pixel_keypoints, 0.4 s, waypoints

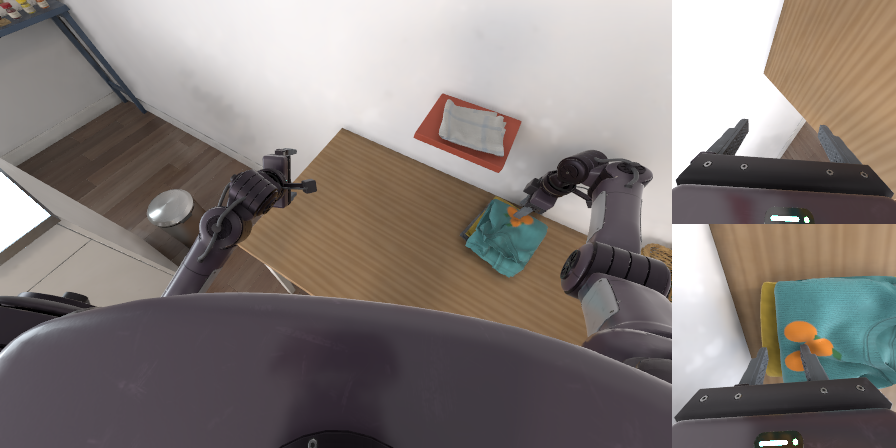R 588 -49 746, 5 40 91, -61 74 -29, 46. L -115 -131 617, 16 -37 92, -6 92 38, 100. Base. Camera 722, 0 -47 -88

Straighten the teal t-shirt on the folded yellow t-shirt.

R710447515686466513678488513 L437438500 B500500500
